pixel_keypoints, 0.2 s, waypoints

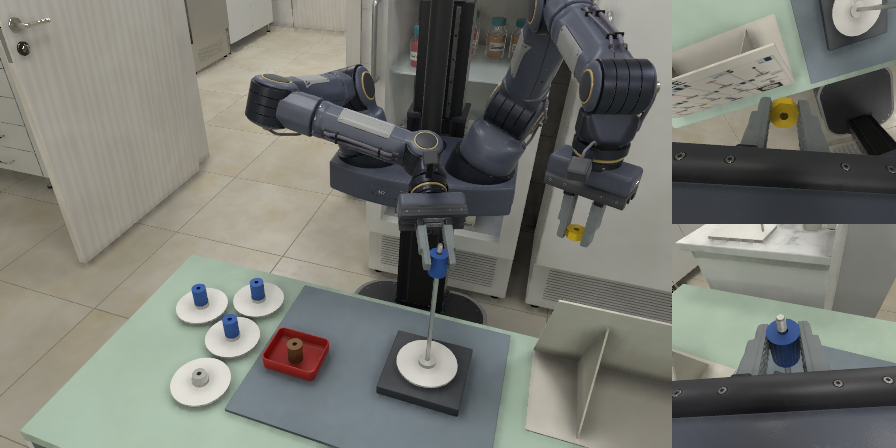R 165 59 865, 3 83 -55, -100 3 -1, 28. L 355 13 800, 2 83 56, -72 -38 58, 25. Base. Camera 824, -2 -83 -56

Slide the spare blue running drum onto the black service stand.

R589502533604592535592592535 L757404500730508491744515509 B500500500
